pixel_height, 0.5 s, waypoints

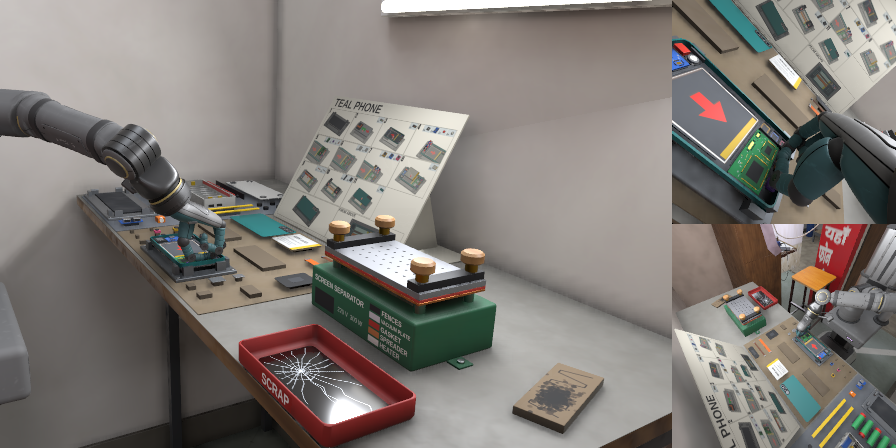R -198 335 947, 1 100 1, 88 -1 48, 0, tips 14 34 89, 17 42 90, 6 38 53. Base. Camera 353, 1 26 96, 100 -4 0

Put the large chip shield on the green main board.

R204258028499500501500t503514492i503487491m500500500 B500500500
